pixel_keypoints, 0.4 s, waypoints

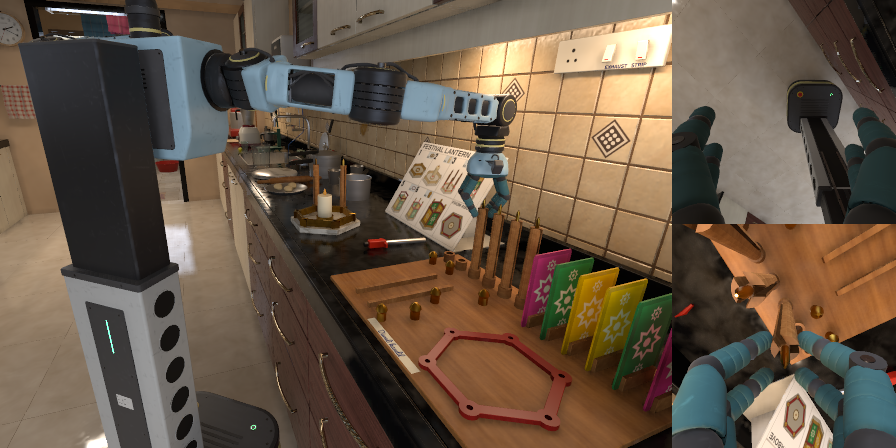R 339 -34 847, 0 95 32, -99 -4 13, 19, tips 18 -17 131, 19 19 131, -19 18 131, -19 -17 131. L -528 -354 1195, -1 95 32, 94 11 -32, 112, tips 19 66 131, 19 -66 131, -19 -66 131, -19 66 131. Base. Camera 415, 1 -95 -32

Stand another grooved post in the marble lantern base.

R650400500648477501638477499t500509497i500488496m500488497r500512497 L334280500356339500324338500 B500500500
